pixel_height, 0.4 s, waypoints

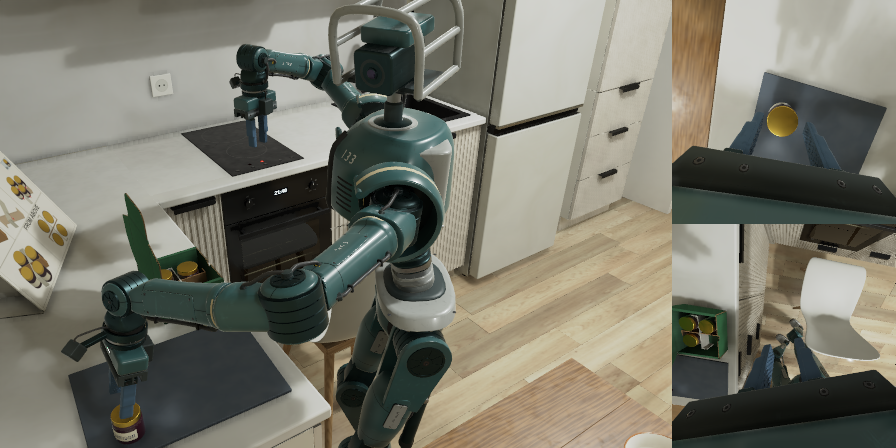R -204 536 1398, -1 100 0, 56 0 83, 30. L -372 742 709, -19 97 -12, -55 -1 83, 56. Base. Camera 839, 0 49 87, 100 0 0

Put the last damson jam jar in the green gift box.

R257139302 L122400090499500500508
